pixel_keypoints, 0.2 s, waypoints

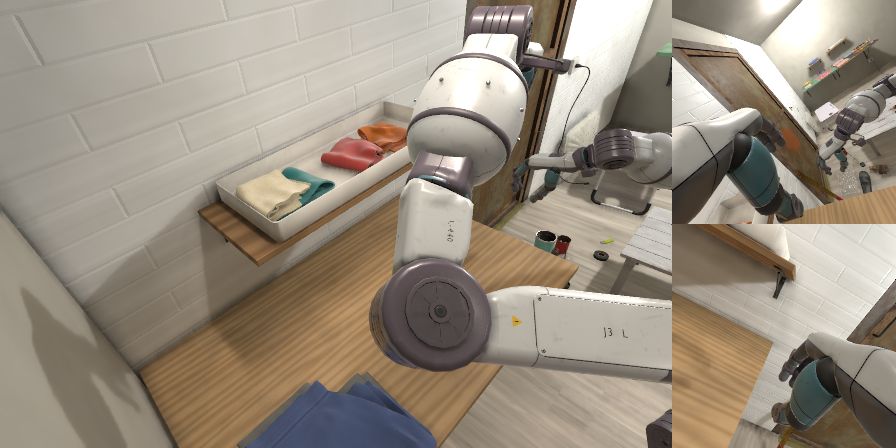R 589 -100 1155, -14 69 71, -64 -61 47, 38, tips 21 29 153, 30 87 155, 5 87 154. L 374 -258 784, 23 51 83, -50 79 -35, 90, tips 21 -3 153, 30 -113 155, 6 -113 154. Base. Camera 844, -11 -78 -61

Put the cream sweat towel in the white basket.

done
